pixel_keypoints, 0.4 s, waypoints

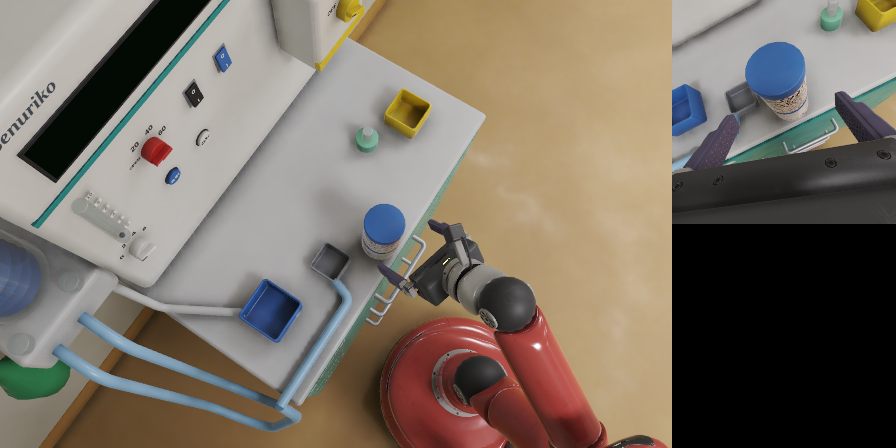R 129 42 950, -50 -31 81, 75 -63 21, 110. Camera 1917, -1 -28 -96

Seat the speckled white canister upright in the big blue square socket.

R621569499547570498597493498
